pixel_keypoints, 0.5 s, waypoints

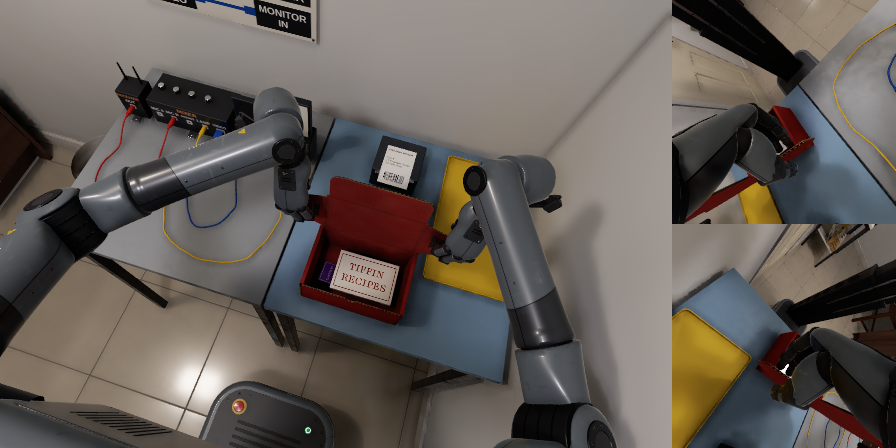R 231 26 813, -14 -5 99, -37 93 0, 23, tips 17 27 123, 25 67 124, 6 67 124, -14 65 121. L -66 -57 840, 31 7 95, 17 -99 2, 23, tips 17 -27 123, 25 -66 124, 6 -65 124, -14 -66 121. Base. Camera 950, 4 -42 -91

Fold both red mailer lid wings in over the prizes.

R643528501617509501612529501t500507500i500492500m500492500r500489500 L441443502468448502465468502t500493500i500508500m500510500r501511500 B500500500
